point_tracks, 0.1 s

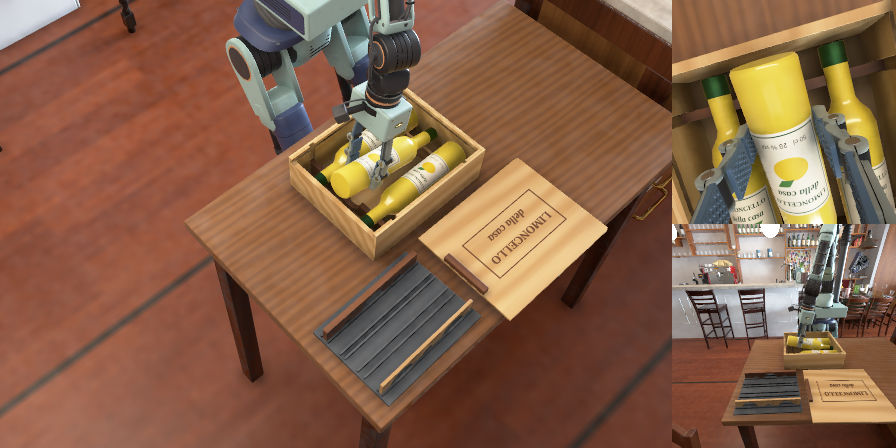R 55 -105 1472, -14 63 76, -67 -63 39, 55. Base. Camera 1287, 1 -53 -85
0: (375.3, 121.7, 1.381)
1: (377.4, 179.6, 1.458)
2: (350.6, 156.1, 1.487)
base: (0.000, 0.000, 0.000)

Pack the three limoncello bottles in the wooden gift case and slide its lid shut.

0: (370.4, 129.2, 1.388)
1: (374.3, 183.0, 1.471)
2: (351.0, 162.6, 1.497)
